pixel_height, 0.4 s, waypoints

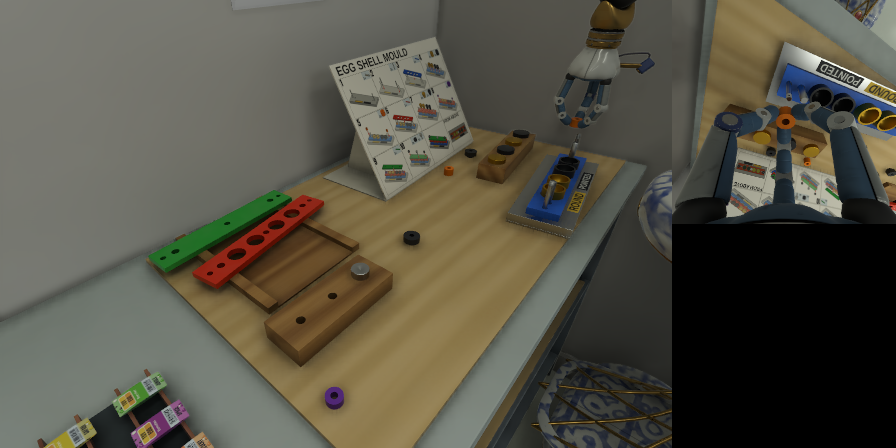R 522 294 827, -2 100 2, -72 0 -69, 17, tips 0 -15 146, 16 9 146, -14 8 146. Base. Camera 425, -3 55 83, 100 5 0

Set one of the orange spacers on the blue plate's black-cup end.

R583117136499497499485t500508496i490494495m510494495 B500500500
